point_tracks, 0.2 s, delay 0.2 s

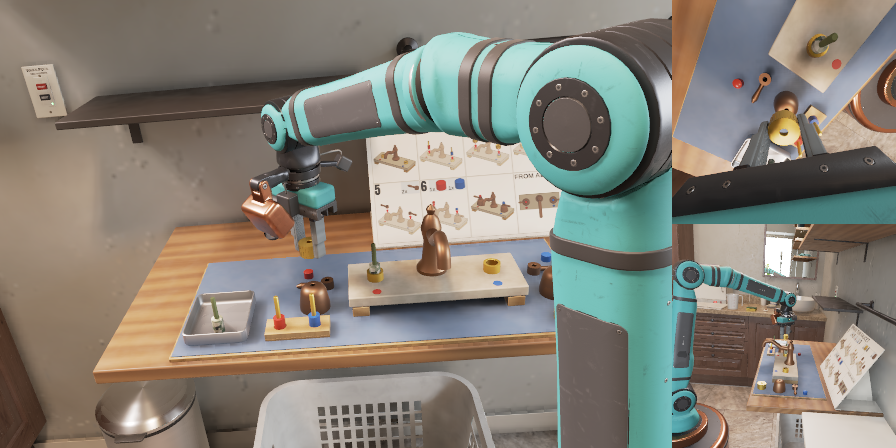R -46 39 1009, 10 89 44, 72 24 -65, 37. Camera 1364, -9 -90 -44
0: (300.4, 181.9, 0.956)
1: (297.7, 241.1, 1.027)
2: (320.3, 249.9, 0.990)

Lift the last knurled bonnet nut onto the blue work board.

0: (267.2, 227.4, 0.985)
1: (277.1, 279.8, 1.059)
2: (275.9, 294.0, 1.016)
